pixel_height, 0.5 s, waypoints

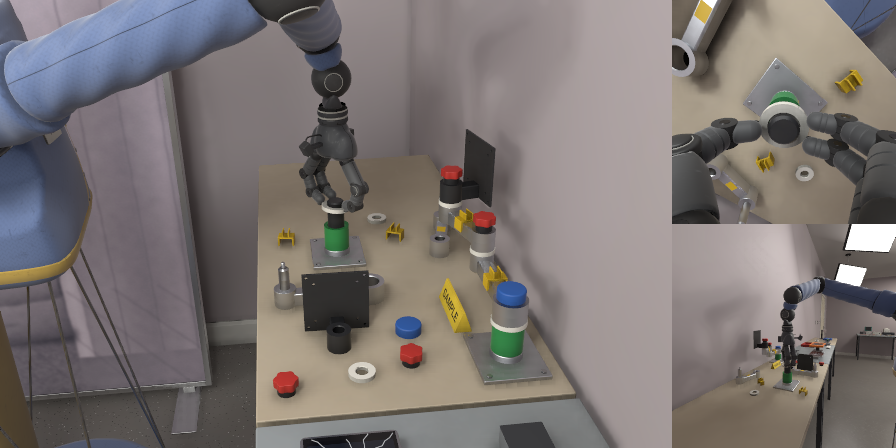R -19 597 1314, 0 100 -2, -66 2 75, 46, tips 0 -36 160, 15 33 160, -15 32 160. Base. Camera 712, -1 44 90, 100 3 0

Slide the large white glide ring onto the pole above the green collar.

R336209102501500500485t500509496i500492497m500493497 B499500500
